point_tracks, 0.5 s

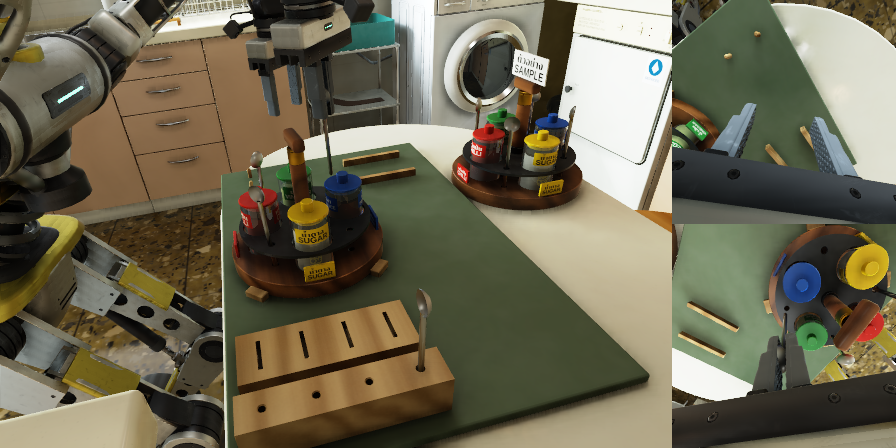R -18 -163 618, 11 81 57, -53 54 -66, 6. L -95 -227 833, 8 84 54, 53 -49 69, 59. Base. Camera 400, -8 -84 -53
0: (309.7, 13.6, 0.549)
1: (327.2, 103.3, 0.626)
2: (317.0, 110.1, 0.609)
10: (274.7, 34.4, 0.769)
11: (296.8, 96.2, 0.861)
12: (271.2, 109.0, 0.806)
base: (0.000, 0.000, 0.000)

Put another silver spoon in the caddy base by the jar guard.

0: (311.4, 33.2, 0.561)
1: (327.4, 119.6, 0.636)
2: (319.8, 125.1, 0.623)
10: (274.7, 34.3, 0.769)
11: (296.8, 96.2, 0.861)
12: (271.1, 108.9, 0.806)
